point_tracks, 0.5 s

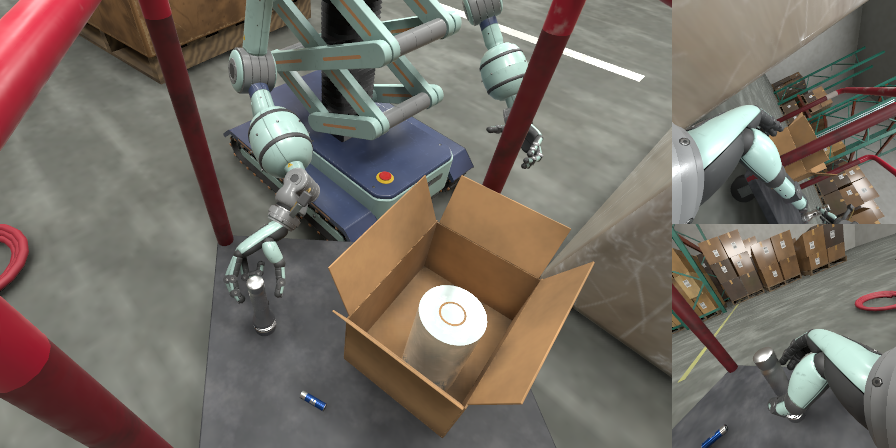R -143 129 758, 13 99 -7, -99 12 -12, 54, tips 15 12 124, 24 81 125, 6 82 125, -10 41 65. L 419 -196 977, -80 30 -52, -57 -64 51, 96, tips 15 12 123, 21 -106 124, 4 -106 125, -13 -107 122. Camera 935, 1 -66 -75
0: (251.2, 228.7, 0.766)
1: (278.3, 289.6, 0.762)
2: (238.2, 295.1, 0.753)
3: (0.015, 0.012, 0.124)
4: (0.024, 0.081, 0.125)
5: (0.006, 0.082, 0.125)
6: (-0.010, 0.041, 0.065)
10: (536.4, 132.0, 1.039)
11: (490.7, 128.9, 1.007)
12: (529.0, 154.8, 0.948)
13: (0.015, 0.012, 0.123)
14: (0.021, -0.106, 0.124)
15: (0.004, -0.106, 0.125)
16: (-0.013, -0.107, 0.122)

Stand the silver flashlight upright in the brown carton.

0: (250.9, 220.4, 0.693)
1: (278.2, 281.6, 0.736)
2: (236.7, 283.6, 0.734)
3: (0.015, 0.013, 0.124)
4: (0.024, 0.081, 0.126)
5: (0.006, 0.081, 0.125)
